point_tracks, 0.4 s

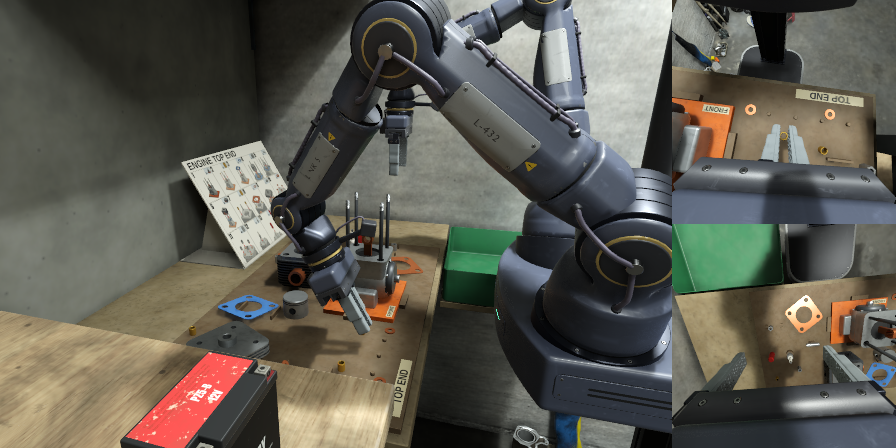R 152 -142 1045, 1 95 31, -30 30 -91, 110. L 45 167 724, 47 87 16, -25 30 -92, 11. Base. Camera 1242, -1 -95 -31
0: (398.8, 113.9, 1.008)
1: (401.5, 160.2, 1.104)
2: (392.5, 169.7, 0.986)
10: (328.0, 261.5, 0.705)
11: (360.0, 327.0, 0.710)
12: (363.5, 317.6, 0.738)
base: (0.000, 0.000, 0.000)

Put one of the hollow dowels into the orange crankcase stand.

0: (399.0, 113.9, 1.008)
1: (401.6, 160.2, 1.104)
2: (392.6, 169.7, 0.986)
10: (333.2, 207.4, 0.675)
11: (368.6, 266.9, 0.714)
12: (364.4, 262.4, 0.733)
